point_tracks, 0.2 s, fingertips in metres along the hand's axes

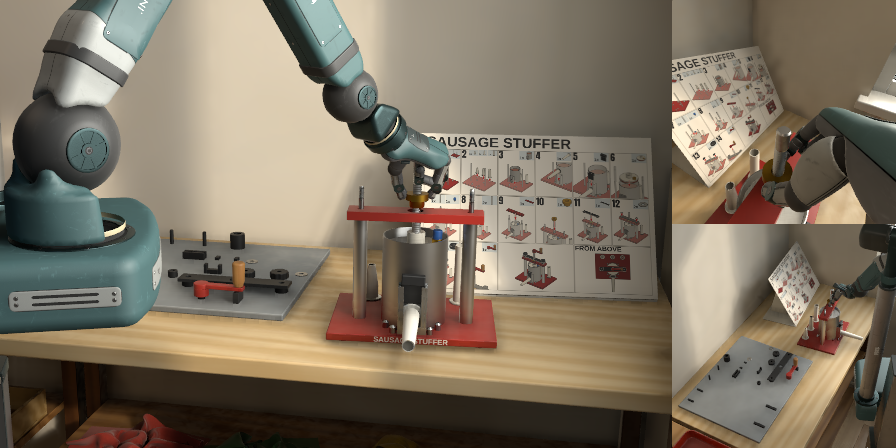R 126 -50 1461, -3 67 74, 100 -1 5, 17, tips 14 24 124, 15 68 125, 6 45 63. Base. Camera 1391, 1 -97 -25
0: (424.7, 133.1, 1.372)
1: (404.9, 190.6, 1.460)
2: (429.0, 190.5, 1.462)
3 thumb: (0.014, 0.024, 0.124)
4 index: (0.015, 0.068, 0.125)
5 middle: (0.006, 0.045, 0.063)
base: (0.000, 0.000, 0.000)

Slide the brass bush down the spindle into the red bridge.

0: (424.0, 137.9, 1.374)
1: (408.6, 195.0, 1.463)
2: (423.2, 194.9, 1.464)
3 thumb: (0.016, 0.042, 0.120)
4 index: (0.018, 0.050, 0.119)
